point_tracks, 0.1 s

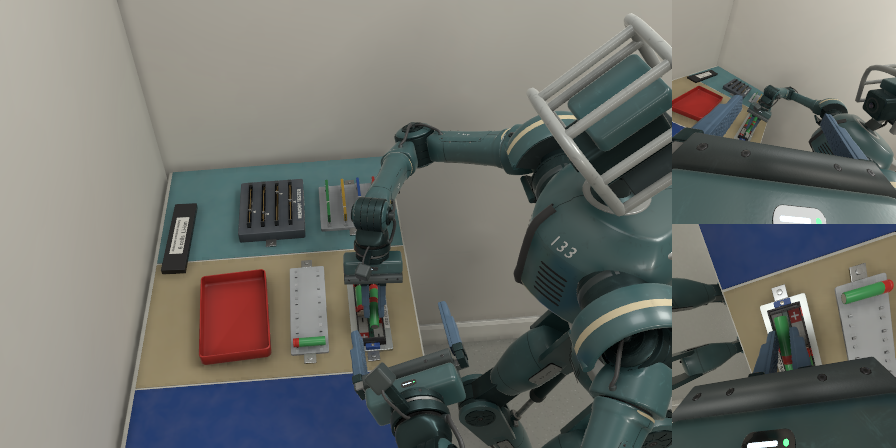R 75 170 1383, 5 90 43, -100 3 3, 17. L 84 135 913, -9 -63 77, 92 -34 -18, 110. Base. Camera 1996, -5 -72 -69
0: (371.5, 255.5, 1.332)
1: (382.4, 308.9, 1.382)
2: (363.5, 309.5, 1.384)
10: (416.1, 403.2, 0.821)
11: (447.3, 310.7, 0.901)
12: (353.5, 342.1, 0.924)
base: (0.000, 0.000, 0.000)

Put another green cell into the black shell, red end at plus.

0: (372.7, 255.6, 1.331)
1: (384.0, 308.4, 1.383)
2: (367.5, 309.8, 1.382)
10: (416.1, 403.3, 0.821)
11: (447.3, 310.8, 0.901)
12: (353.5, 342.2, 0.924)
